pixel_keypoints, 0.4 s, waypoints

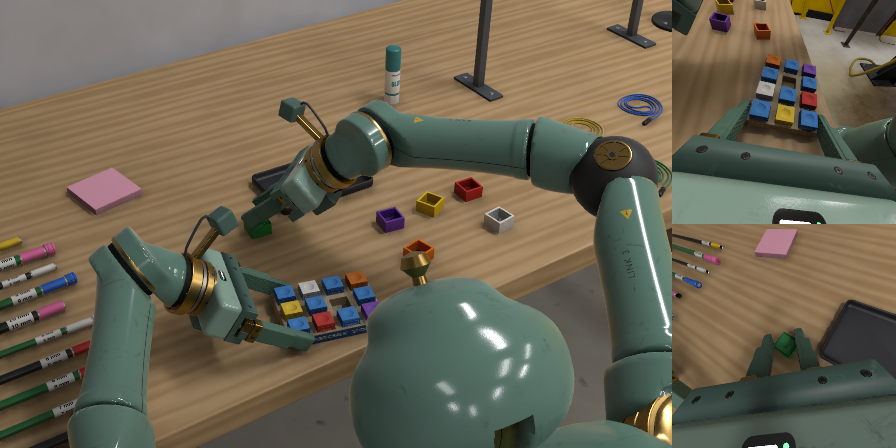R -104 -19 1330, -71 41 57, 31 -55 78, 29. L -55 107 1193, 80 28 53, 31 56 -77, 88. Camera 804, 1 -81 -59

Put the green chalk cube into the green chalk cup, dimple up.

R484420500412501495431458507 L366595501468685494438584508
